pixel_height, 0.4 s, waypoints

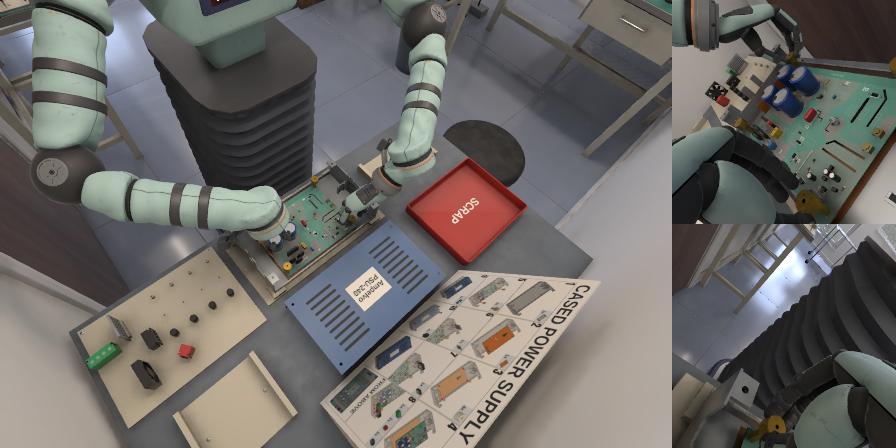R -138 684 369, 0 100 -1, -46 1 89, 7, tips 10 28 104, 19 48 105, 3 49 105. L 96 674 385, 1 100 0, 86 -1 51, 20, tips 13 -22 104, 17 -56 106, 4 -55 105. Base. Camera 731, 7 88 48, 100 -8 0

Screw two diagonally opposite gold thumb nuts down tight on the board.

R247219048500558499493t508528487i498482492m501491496 L352216051499406501499t500500500i500501500m500499500 B500500500
